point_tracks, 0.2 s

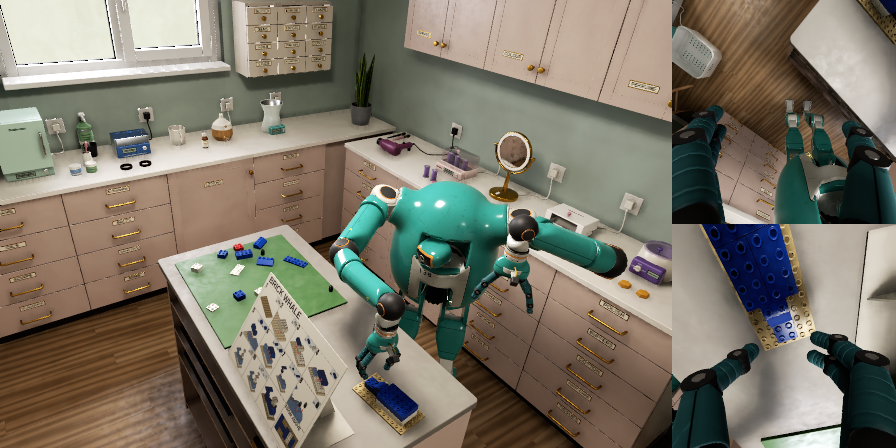R 112 407 1356, -13 84 53, -91 11 -39, 55, tips 0 -37 146, 12 37 146, -12 34 146. L 467 214 1351, -6 86 50, -96 -19 22, 126, tips 0 75 145, 12 -74 147, -12 -74 147. Base. Camera 1105, 5 -86 -50
0: (382.4, 337.4, 1.292)
1: (386.4, 364.6, 1.370)
2: (363.0, 370.7, 1.341)
3: (0.000, -0.037, 0.146)
4: (0.012, 0.037, 0.146)
5: (-0.012, 0.034, 0.146)
10: (511.8, 264.1, 1.291)
11: (474.9, 293.4, 1.367)
12: (528.7, 305.1, 1.336)
13: (0.000, 0.075, 0.145)
14: (0.012, -0.074, 0.147)
15: (-0.012, -0.074, 0.147)
base: (0.000, 0.000, 0.000)

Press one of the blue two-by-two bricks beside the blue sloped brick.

0: (365.9, 324.2, 1.326)
1: (371.6, 351.6, 1.404)
2: (347.5, 356.8, 1.378)
4: (0.012, 0.036, 0.146)
5: (-0.012, 0.036, 0.146)
10: (511.2, 264.2, 1.292)
11: (474.4, 293.5, 1.368)
12: (528.2, 305.1, 1.336)
